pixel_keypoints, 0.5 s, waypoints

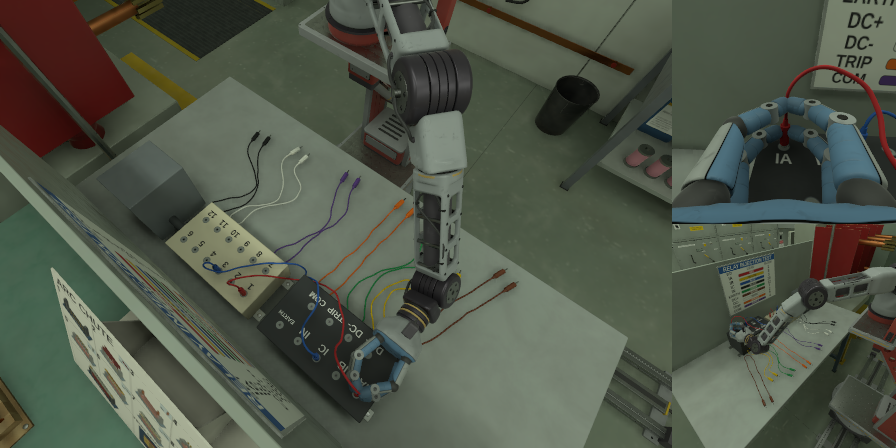R 46 297 606, -63 68 -37, -77 -60 21, 0, tips 18 0 144, 18 9 143, -18 11 144, -18 -10 144. Base. Camera 830, 1 -45 -89

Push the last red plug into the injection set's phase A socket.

R561667519529752521520741521t500529478i500461471m500459471r500540471 B500500500
